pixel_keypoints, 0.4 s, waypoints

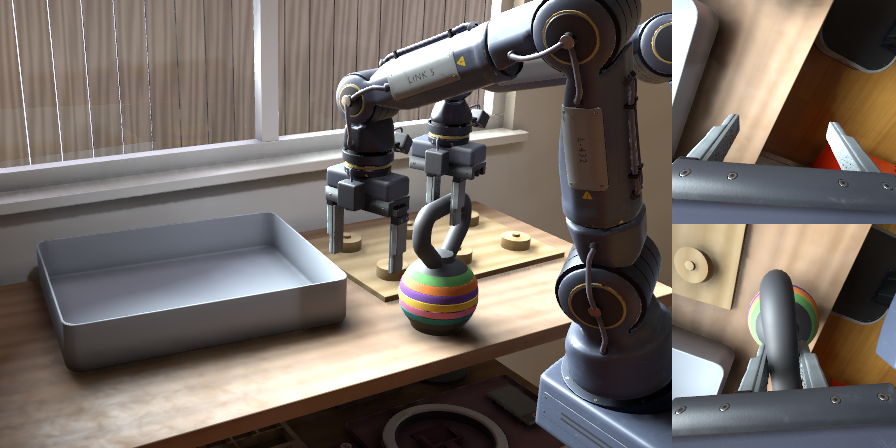R 174 -15 1327, -1 94 34, 81 21 -55, 29. L 41 42 1162, -2 94 34, 76 24 -61, 96. Base. Camera 629, 2 -94 -34

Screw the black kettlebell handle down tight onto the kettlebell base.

R613356494583457503633474486 L530421500 B500500500
